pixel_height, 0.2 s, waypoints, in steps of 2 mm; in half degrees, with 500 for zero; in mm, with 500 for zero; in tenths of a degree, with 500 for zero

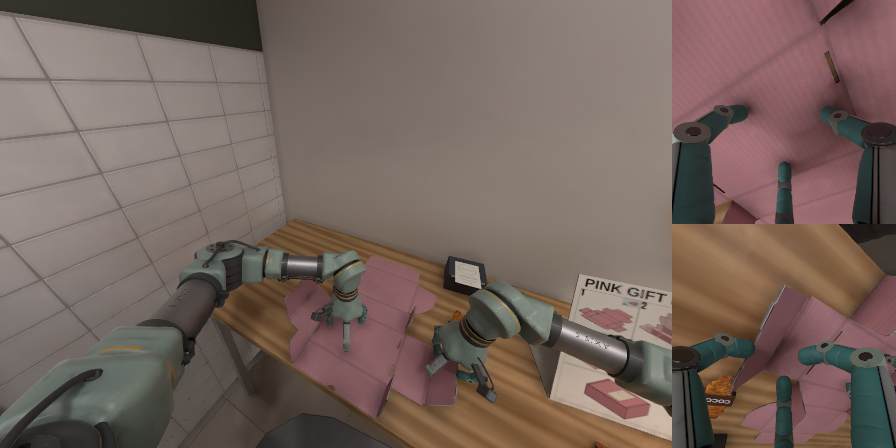R 246 563 281, -17 98 10, -85 -20 50, 45, tips 0 -42 133, 22 13 133, -21 12 133. L 27 610 405, 1 100 0, -87 1 50, 91, tips 0 54 146, 47 -26 147, -47 -26 147. Base. Camera 1427, 0 52 85, 100 0 0

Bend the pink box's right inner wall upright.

R424357430501499502491t500511500i499499498m501500498 L344330403501500502502t500500501i495495501m498496500 B500500501
